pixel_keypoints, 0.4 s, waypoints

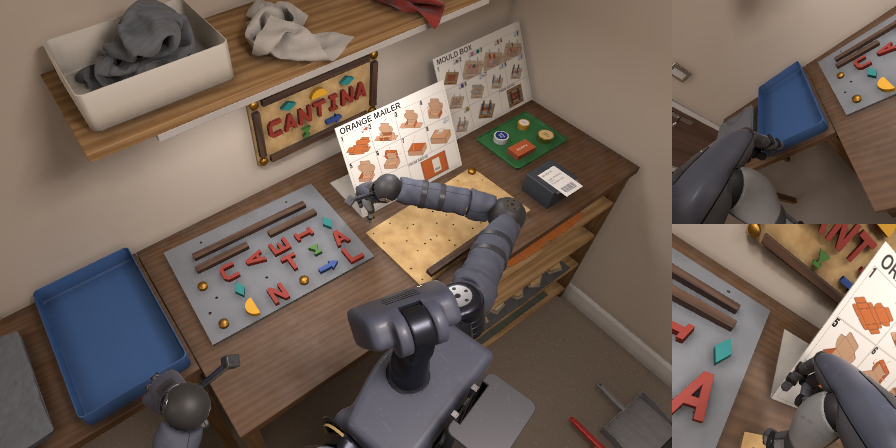R 88 -38 1557, 3 65 76, -37 -70 61, 32, tips 15 15 125, 15 79 126, 6 44 74, -10 40 66, -22 39 59. L -297 352 1014, 3 65 76, 74 50 -45, 96, tips 15 12 123, 21 -106 124, 4 -106 125, -13 -107 122, -28 -104 102. Base. Camera 1246, -3 -64 -76

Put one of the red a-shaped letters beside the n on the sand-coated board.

R503460489509511489499491491t500500500i500501500m500500500r500500500l500500500 L333728500368794500332737500 B500500500
